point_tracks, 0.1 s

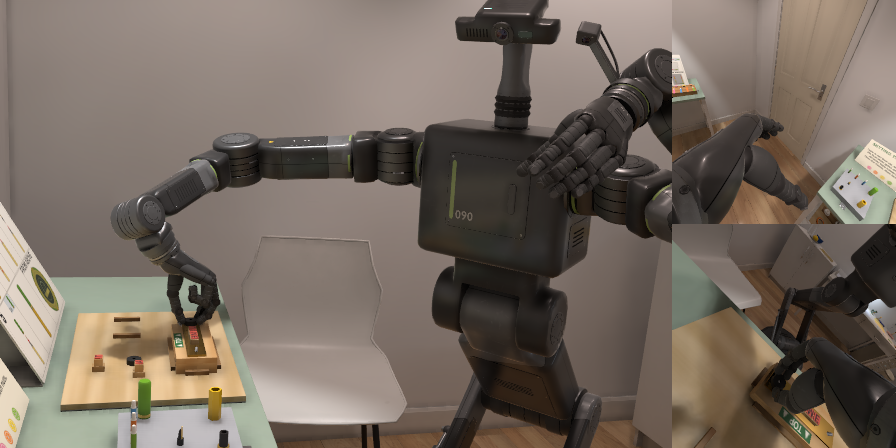R -270 172 1420, -7 98 21, 89 -4 46, 17, tips 14 29 124, 24 62 126, 6 61 125, -10 41 58, -21 40 53. L 235 -64 913, -78 61 14, 10 -10 99, 96, tips 15 12 123, 21 -106 124, 4 -106 125, -13 -107 122, -28 -104 102. Camera 1320, 7 -98 -21
0: (192.0, 253.1, 1.395)
1: (180.4, 316.4, 1.411)
2: (199.8, 314.6, 1.429)
3: (0.014, 0.029, 0.124)
4: (0.024, 0.062, 0.126)
5: (0.006, 0.061, 0.125)
6: (-0.010, 0.041, 0.058)
7: (-0.021, 0.040, 0.053)
10: (614.8, 105.7, 0.896)
11: (524.4, 167.9, 0.970)
12: (539.9, 170.8, 0.855)
13: (0.015, 0.012, 0.123)
14: (0.021, -0.106, 0.124)
15: (0.004, -0.106, 0.125)
16: (-0.013, -0.107, 0.122)
17: (-0.028, -0.104, 0.102)

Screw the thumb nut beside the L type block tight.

0: (191.4, 253.6, 1.396)
1: (183.5, 316.0, 1.418)
2: (195.6, 315.8, 1.423)
3: (0.016, 0.043, 0.120)
4: (0.023, 0.054, 0.123)
5: (0.006, 0.057, 0.123)
6: (-0.010, 0.042, 0.056)
7: (-0.021, 0.040, 0.052)
10: (614.8, 105.9, 0.896)
11: (524.4, 168.0, 0.970)
12: (539.8, 170.8, 0.855)
